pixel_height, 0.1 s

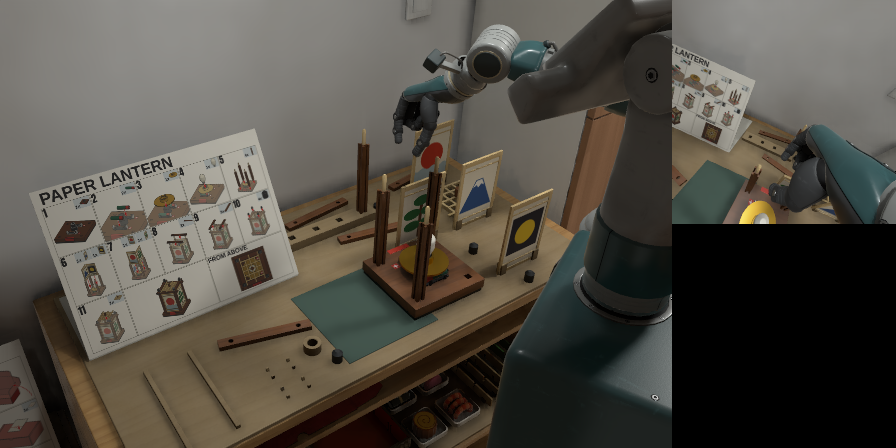R 129 572 1054, -25 96 -16, -54 0 84, 22, tips 15 21 125, 15 72 125, 6 43 74, -10 40 66, -21 39 59. Base. Camera 881, 0 58 82, 100 0 0

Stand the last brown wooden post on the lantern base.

R395126308501500500499t500500500i500500500m500500500r500500500l500500500 B500500500
